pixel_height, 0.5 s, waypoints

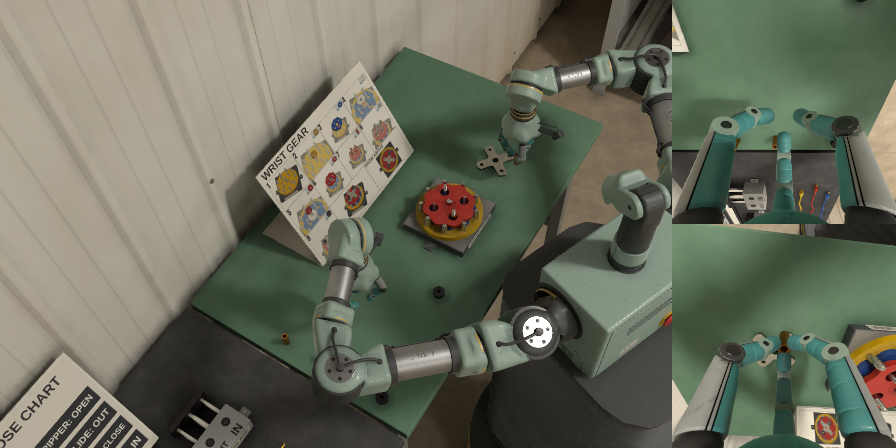R 284 1588 1256, 0 100 0, -86 0 -51, 10, tips 0 -13 146, 12 6 146, -11 7 146. L -113 1551 857, 0 100 0, 100 0 -7, 26, tips 0 21 146, 18 -11 147, -18 -10 146. Base. Camera 1676, -9 82 56, 99 11 0

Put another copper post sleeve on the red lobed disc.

R478172133500500500490t500506497i491497496m508495495 L359295125t500500500i500501500m500500501 B500500500
